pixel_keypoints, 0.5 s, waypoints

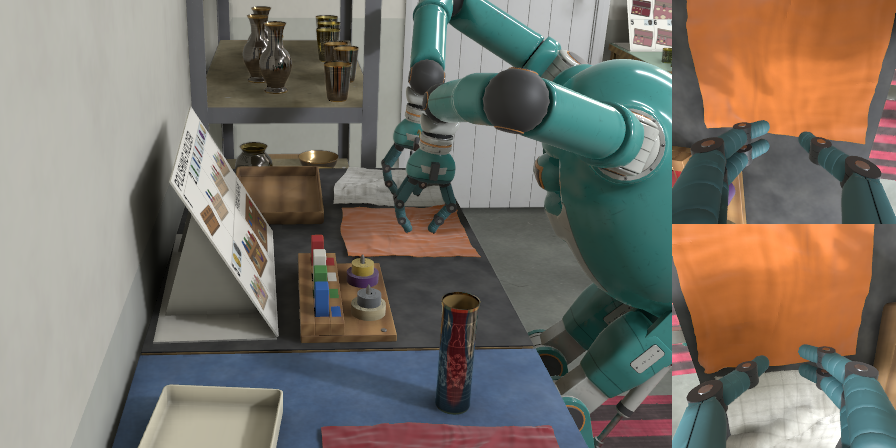R 147 -78 1748, -15 91 38, -99 -12 -9, 32, tips 0 -25 146, 12 24 146, -12 24 146. L 159 -1 1570, -14 92 37, 99 11 9, 31, tips 0 25 145, 12 -24 147, -12 -24 147. Base. Camera 661, 1 -92 -38

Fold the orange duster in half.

R579367504581451504554445503t500500500i500500500m500500500 L594417503597507504567503503t500501500i500500500m500500500 B500500500
